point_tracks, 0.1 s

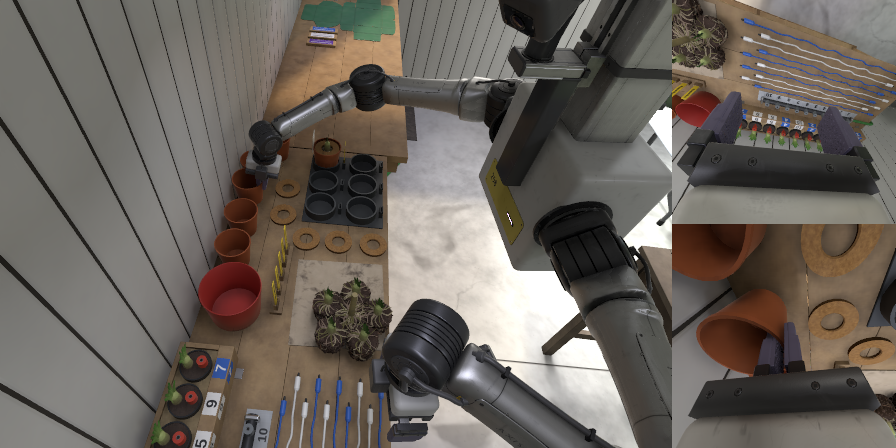R -226 -127 1220, -19 63 76, 98 18 10, 6. L 88 242 564, -6 65 76, 2 76 -65, 94. Base. Camera 956, 6 -65 -76
0: (263.5, 151.8, 1.129)
1: (257.2, 180.7, 1.219)
2: (265.6, 182.3, 1.221)
10: (414.7, 361.4, 0.472)
11: (402.3, 438.3, 0.527)
12: (392.2, 354.4, 0.600)
base: (0.000, 0.000, 0.000)

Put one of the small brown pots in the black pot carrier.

0: (265.7, 151.5, 1.129)
1: (259.1, 180.4, 1.219)
2: (267.5, 182.0, 1.221)
10: (414.7, 361.4, 0.472)
11: (402.2, 438.2, 0.527)
12: (392.2, 354.3, 0.600)
